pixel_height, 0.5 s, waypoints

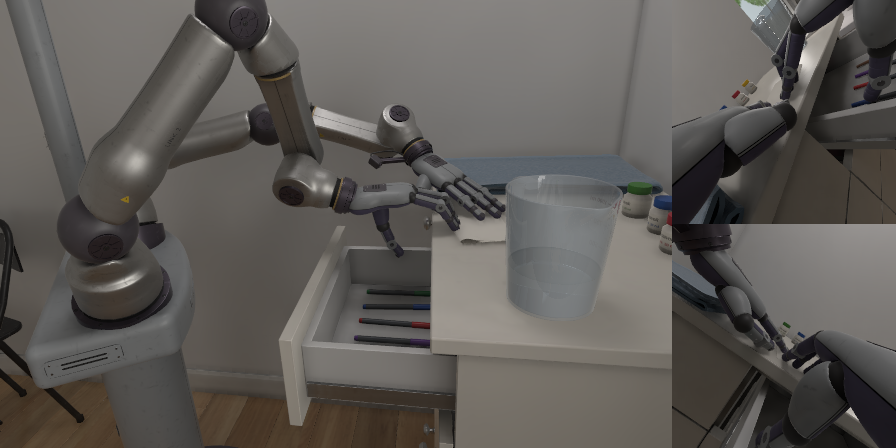R 134 338 777, 53 84 1, 84 -53 -10, 100, tips 17 0 137, 29 116 137, 5 117 137, -17 114 133. L 209 359 875, 21 97 -14, -49 23 84, 52, tips 59 -98 79, 34 -161 102, 5 -172 108, -22 -160 106. Camera 450, -3 36 93, 100 7 0

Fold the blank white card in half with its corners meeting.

R417228130501499505482t500518499i500498501m500499501r500502501 L443225088502501501498t500500500i500502502m500502502r501501500
